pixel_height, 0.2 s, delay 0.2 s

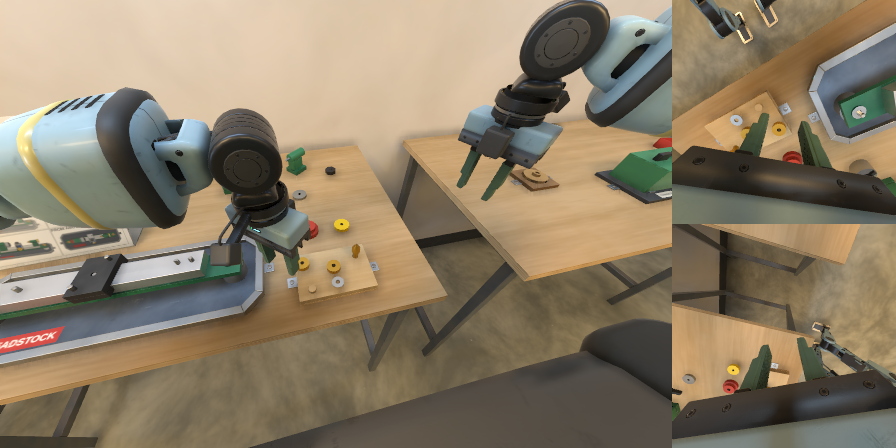R 253 250 333, -1 100 0, 64 1 -77, 37. L -96 331 227, 0 100 1, -88 0 48, 42. Base. Head -13 46. Camera 441, 0 72 69, 100 0 0

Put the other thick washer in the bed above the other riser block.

R475185191500500500500 L331264095499474499500 B500500500
